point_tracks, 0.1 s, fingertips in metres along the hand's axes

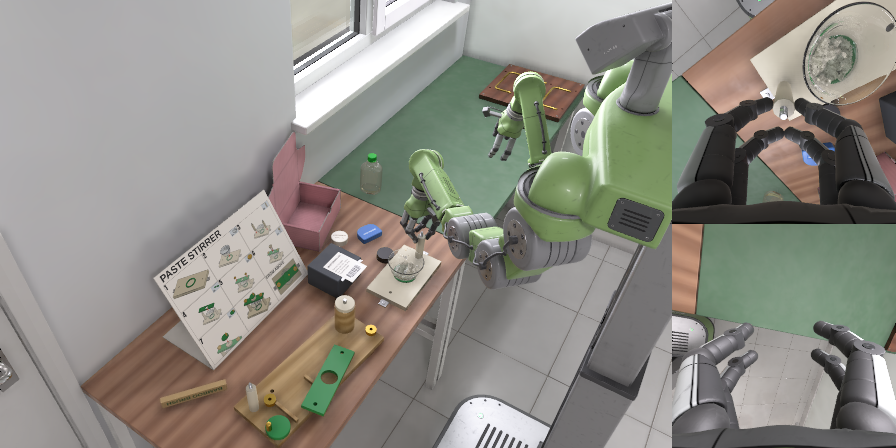R 499 -241 1782, -7 48 87, 28 -83 48, 66, tips 19 -41 147, 18 41 147, -18 41 147, -18 -41 146. L 244 28 1733, 0 75 66, -91 28 -31, 22, tips 19 18 147, 18 -20 147, -18 -7 143, -18 8 144. Base. Camera 1275, 0 -75 -67
0: (511.8, 119.1, 1.677)
1: (496.4, 155.0, 1.762)
2: (500.7, 133.3, 1.803)
3 thumb: (0.019, -0.041, 0.147)
4 index: (0.018, 0.041, 0.147)
5 middle: (-0.018, 0.041, 0.147)
6 ring: (-0.018, -0.041, 0.146)
10: (420.8, 201.3, 1.653)
11: (410.9, 234.6, 1.726)
12: (423.2, 230.6, 1.739)
13 thumb: (0.019, 0.018, 0.147)
14 index: (0.018, -0.020, 0.147)
15 middle: (-0.018, -0.007, 0.143)
16 ring: (-0.018, 0.008, 0.144)
base: (0.000, 0.000, 0.000)

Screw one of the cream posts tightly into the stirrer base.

0: (511.7, 119.1, 1.678)
1: (496.4, 154.9, 1.762)
2: (500.6, 133.3, 1.803)
3 thumb: (0.019, -0.041, 0.146)
5 middle: (-0.018, 0.042, 0.147)
10: (424.4, 201.0, 1.654)
11: (413.9, 231.8, 1.736)
12: (426.8, 232.8, 1.732)
13 thumb: (0.019, 0.017, 0.146)
14 index: (0.018, -0.017, 0.147)
16 ring: (-0.018, 0.008, 0.143)
